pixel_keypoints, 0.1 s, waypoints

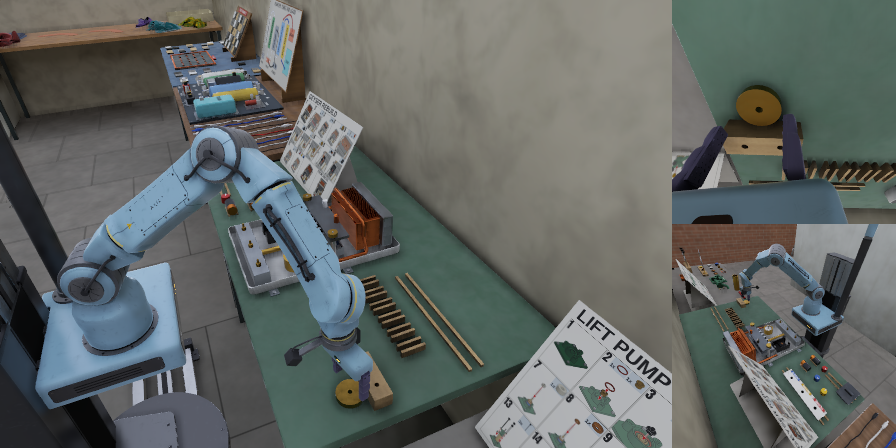R 7 287 851, 3 82 57, -61 -43 66, 68. Base. Camera 772, -3 -82 -57

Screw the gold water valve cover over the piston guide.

R501662513516745513489702512
